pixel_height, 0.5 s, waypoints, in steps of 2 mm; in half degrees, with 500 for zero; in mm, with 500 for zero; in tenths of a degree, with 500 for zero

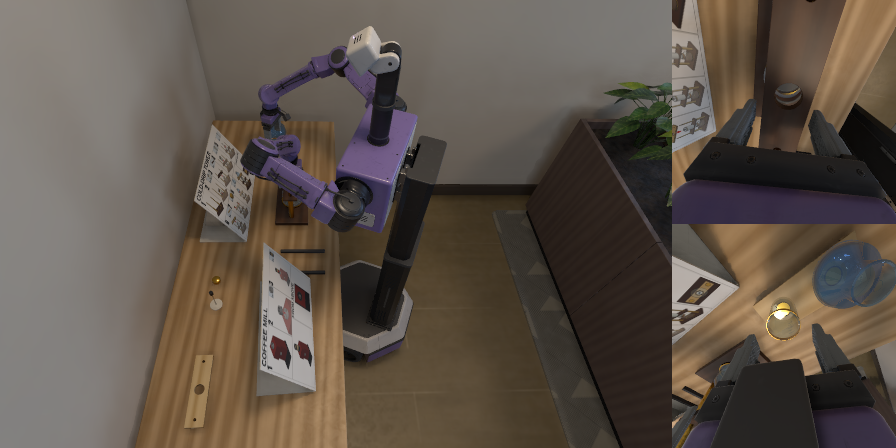R -241 1224 1427, 0 100 0, 37 0 93, 76. L -142 1231 1130, 0 100 0, 100 0 2, 74. Base. Camera 2109, 3 80 60, 100 -4 0

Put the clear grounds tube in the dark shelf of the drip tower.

R273136435 L288180448500498500500 B500500500
